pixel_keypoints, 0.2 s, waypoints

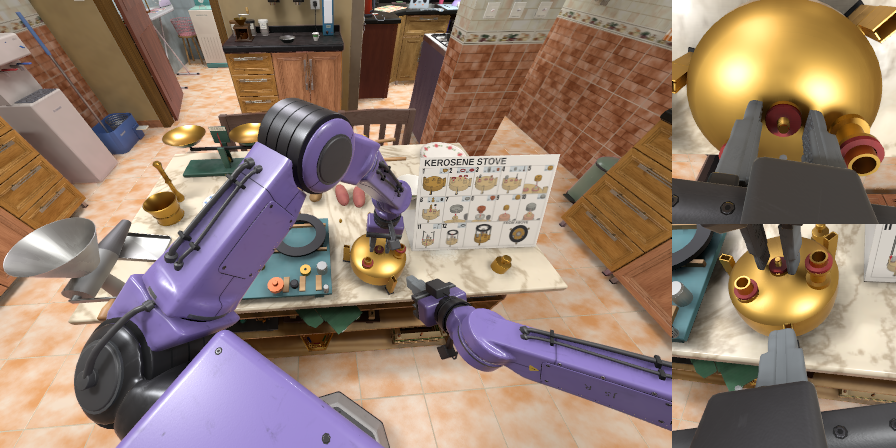R 185 143 589, -27 -21 94, 95 -25 21, 0. L 132 70 737, 0 66 76, 99 8 -7, 36. Base. Head 31 49. Camera 701, 0 -66 -75

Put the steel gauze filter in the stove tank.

R609626500 L548488478551530481533528481 B500500500 E499500
